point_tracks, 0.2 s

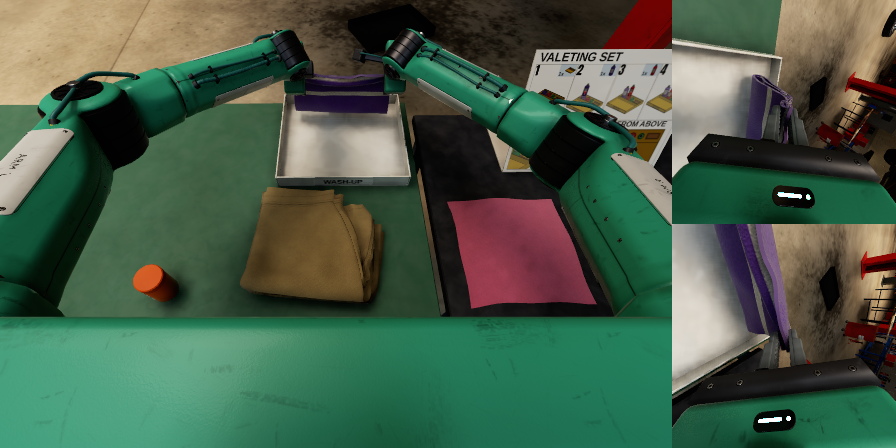R 141 -394 841, 0 -24 97, 0 -97 -24, 15. L -100 -390 840, -1 -23 97, -2 -97 -23, 12. Base. Head 0 60. Camera 1478, 0 -49 -87
0: (396.0, 65.2, 0.724)
1: (387.1, 83.3, 0.845)
2: (387.6, 69.4, 0.837)
10: (292.2, 66.2, 0.723)
11: (297.6, 71.1, 0.836)
12: (298.1, 84.1, 0.843)
base: (0.000, 0.000, 0.000)
head: (0.000, 1.050)

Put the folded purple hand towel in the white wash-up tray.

0: (395.4, 64.8, 0.731)
1: (386.7, 81.8, 0.851)
2: (387.2, 69.7, 0.844)
10: (293.0, 65.9, 0.729)
11: (297.9, 71.1, 0.842)
12: (298.5, 82.7, 0.849)
